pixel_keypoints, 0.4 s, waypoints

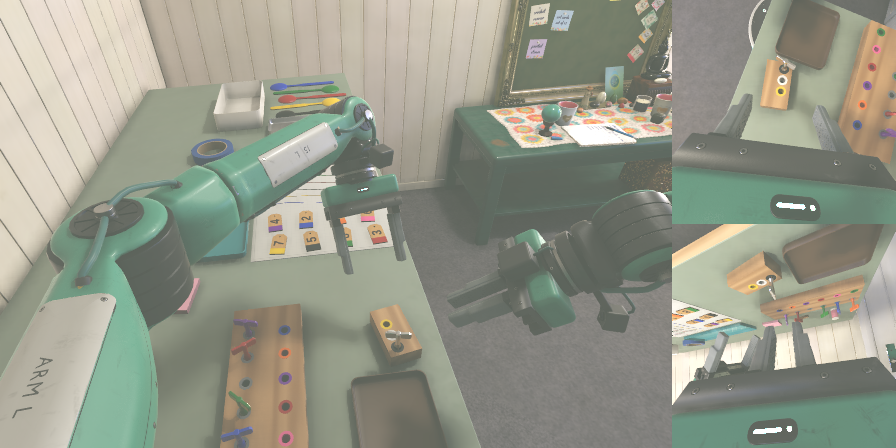R 157 107 524, -72 45 52, -15 63 -76, 20. L 58 54 632, 22 98 3, -96 22 -19, 74. Camera 565, -5 -78 -63

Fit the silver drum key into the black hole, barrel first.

done
